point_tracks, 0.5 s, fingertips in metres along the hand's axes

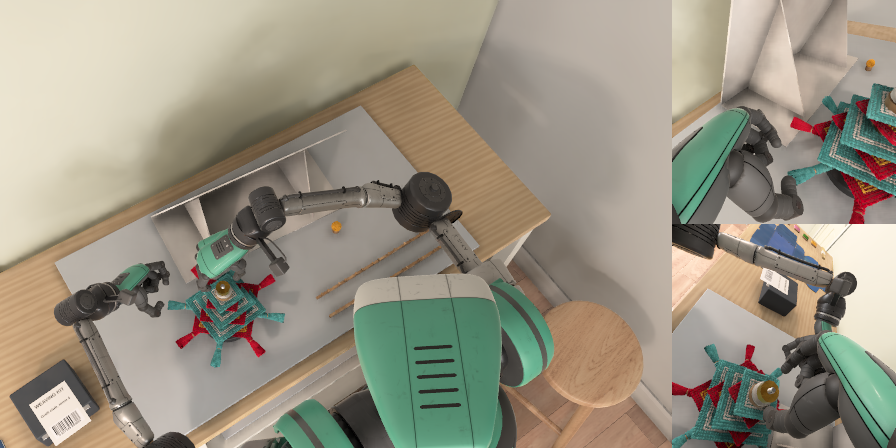R -224 113 1349, -8 47 88, -90 34 -26, 28, tips 15 16 124, 15 76 125, 6 43 74, -10 40 65, -22 39 59. L -359 151 1452, 50 46 73, -10 87 -48, 22, tips 16 -21 106, 17 -73 107, 6 -44 74, -10 -40 66, -21 -39 60. Base. Camera 2261, 8 -47 -88
0: (216.1, 254.5, 1.243)
1: (232.4, 276.0, 1.355)
2: (209.1, 285.0, 1.342)
3 thumb: (0.015, 0.016, 0.124)
4 index: (0.015, 0.076, 0.125)
5 middle: (0.006, 0.043, 0.074)
6 ring: (-0.010, 0.040, 0.065)
7 little: (-0.022, 0.039, 0.059)
10: (123.8, 271.2, 1.365)
11: (163.0, 303.7, 1.442)
12: (167.3, 285.4, 1.463)
13 thumb: (0.016, -0.021, 0.106)
14 index: (0.017, -0.073, 0.107)
15 middle: (0.006, -0.044, 0.074)
16 ring: (-0.010, -0.040, 0.066)
17 little: (-0.021, -0.039, 0.060)
base: (0.000, 0.000, 0.000)

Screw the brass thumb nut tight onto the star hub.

0: (216.3, 255.7, 1.246)
1: (226.5, 273.2, 1.361)
2: (215.8, 289.9, 1.343)
3 thumb: (0.015, 0.019, 0.124)
4 index: (0.015, 0.073, 0.125)
5 middle: (0.006, 0.043, 0.075)
6 ring: (-0.010, 0.040, 0.066)
7 little: (-0.021, 0.039, 0.059)
10: (123.8, 271.2, 1.365)
11: (163.0, 303.7, 1.442)
12: (167.2, 285.5, 1.462)
14 index: (0.016, -0.072, 0.108)
